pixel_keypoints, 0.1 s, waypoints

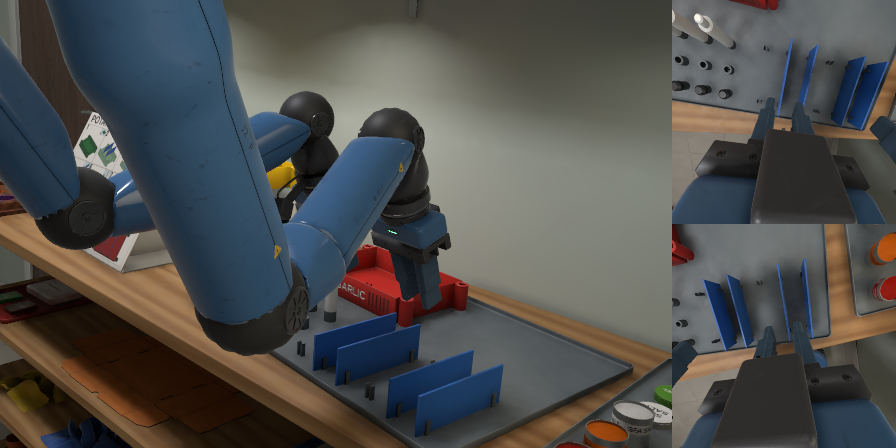R 112 91 989, 21 86 47, 64 24 -73, 27. L 7 51 1110, 21 86 46, 64 24 -73, 27. Base. Camera 527, 6 -96 -27

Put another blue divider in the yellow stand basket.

R568544517571646515596665516 L488497515516606515496592515 B500500500
